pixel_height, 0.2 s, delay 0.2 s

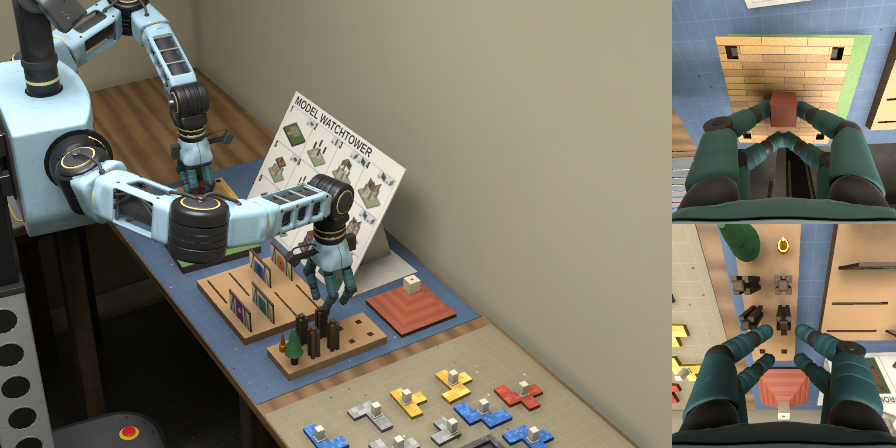R -11 1199 1609, 0 100 0, -52 0 86, 22, tips 19 -19 131, 19 19 131, -19 19 131, -19 -19 131. L -302 1189 1979, -1 100 1, 45 1 -89, 17, tips 19 16 129, 19 -17 130, -19 -5 126, -19 4 126. Base. Camera 1305, 0 54 84, 100 0 0

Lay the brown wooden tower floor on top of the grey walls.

R329295106500500500501t500500500i500500500m500500500r500500500 L196189116500500500510t500505500i500494500m500495500r500505501 B500500500
